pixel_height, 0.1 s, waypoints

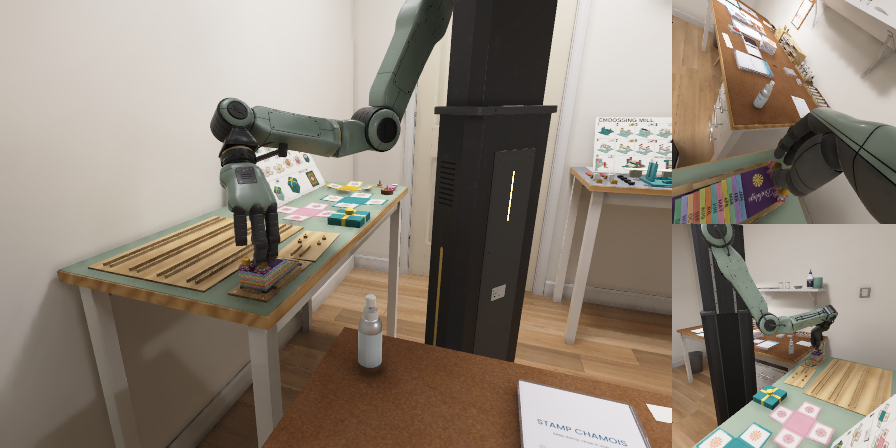R -140 259 663, -1 100 -1, 38 0 -93, 15, tips 19 39 148, 31 73 150, 9 74 150, -13 49 79. Base. Camera 342, 0 30 95, 100 1 0

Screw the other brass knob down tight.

R261251083501465499499t499500500i500500500m500500500r500500500 B500500500
